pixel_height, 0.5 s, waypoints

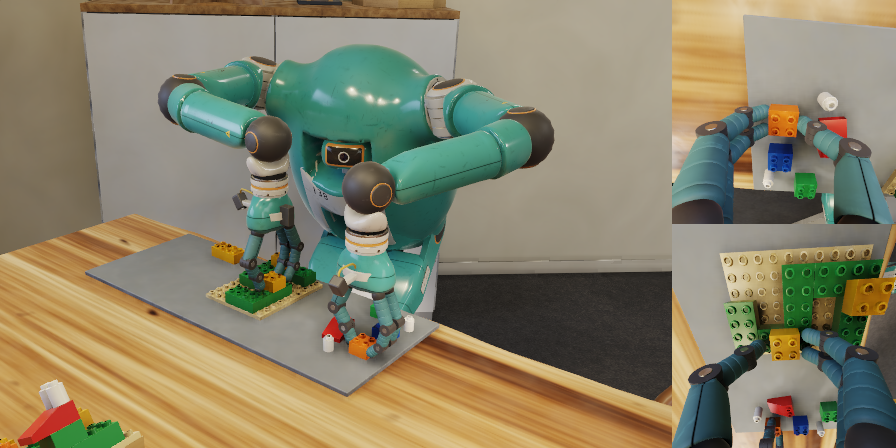R -95 497 1057, 1 100 0, 61 -1 79, 39, tips 0 -29 145, 12 27 147, -12 27 146. L 53 522 898, 1 100 0, -81 1 59, 27, tips 0 21 145, 12 -22 147, -12 -23 146. Base. Camera 552, 1 36 93, 100 -3 0

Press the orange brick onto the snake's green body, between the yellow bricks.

R269251098500500500502t500498500i500502500m500502500 L362339030500500500485t500486495i500511497m500512496
